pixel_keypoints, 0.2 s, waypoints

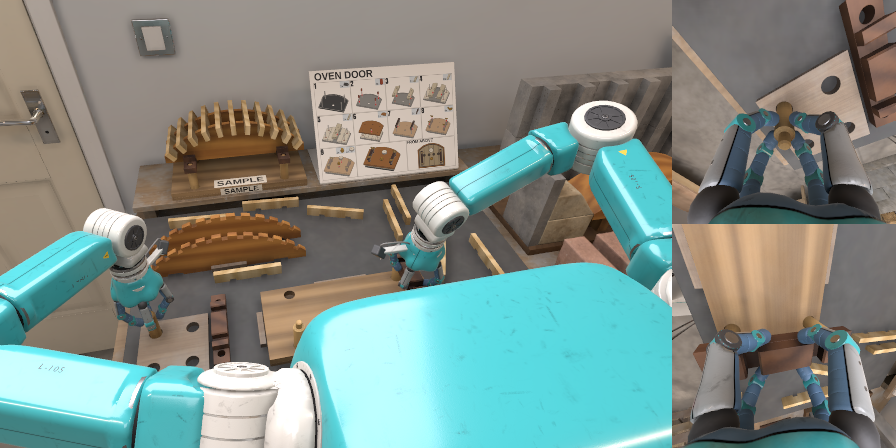R 152 101 887, -8 58 81, 54 -65 53, 45, tips 0 -28 123, 29 0 122, 0 30 123, -30 0 123. L -354 177 836, -3 76 64, 88 -29 38, 19, tips 0 17 123, 16 0 124, 0 -16 124, -16 0 124. Base. Camera 1551, 3 -77 -64

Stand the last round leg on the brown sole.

R588524501566593498582554504t500493500i507500500m500506500r494500500 L297572500320634496308640504t500489494i482500490m500517490r518500490 B500500500
